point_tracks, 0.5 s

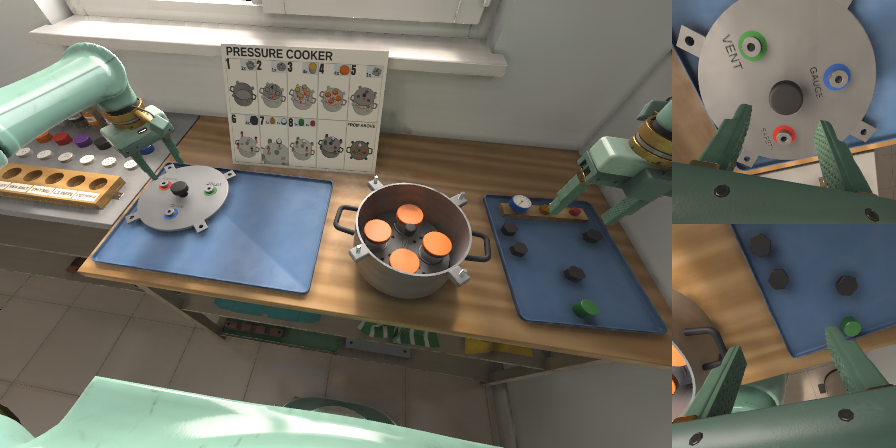R 407 -21 433, -1 59 81, 97 21 -14, 71. L -400 -135 618, 1 57 82, -62 65 -44, 56. Base. Head 8 54. Camera 1316, 0 -59 -81
0: (655.6, 151.3, 0.336)
1: (553.0, 204.7, 0.440)
2: (614.2, 215.9, 0.427)
10: (130.9, 119.3, 0.519)
11: (148.8, 174.5, 0.601)
12: (178.5, 156.5, 0.635)
base: (0.000, 0.000, 0.000)
head: (0.141, 0.944)

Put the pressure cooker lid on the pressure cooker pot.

0: (654.9, 151.9, 0.337)
1: (552.7, 205.2, 0.440)
2: (614.0, 216.4, 0.427)
10: (137.5, 131.7, 0.539)
11: (153.9, 183.5, 0.620)
12: (182.5, 165.6, 0.654)
